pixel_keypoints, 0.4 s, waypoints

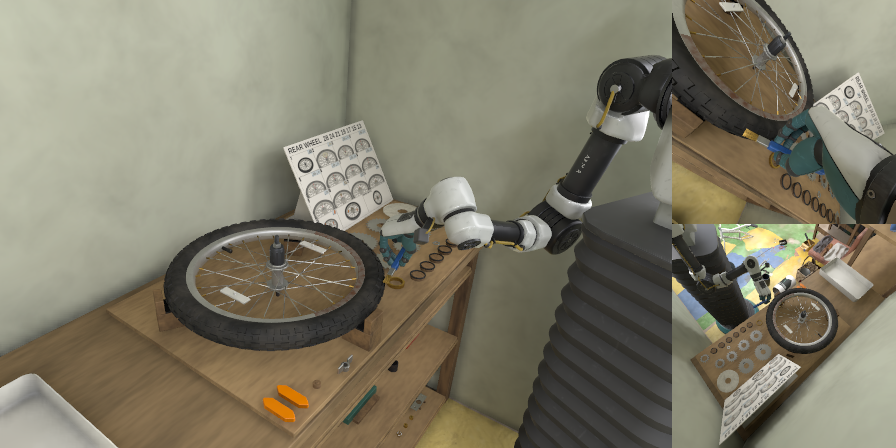R 138 80 1067, 6 77 63, -85 -30 44, 8, tips 15 35 124, 24 58 125, 5 59 125, -10 42 57, -22 42 51. Base. Camera 1477, 4 -89 -45

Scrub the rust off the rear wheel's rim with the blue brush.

R520497457532546481524543477t504527488i498486494m500488494r500500500l501499500 B500500500
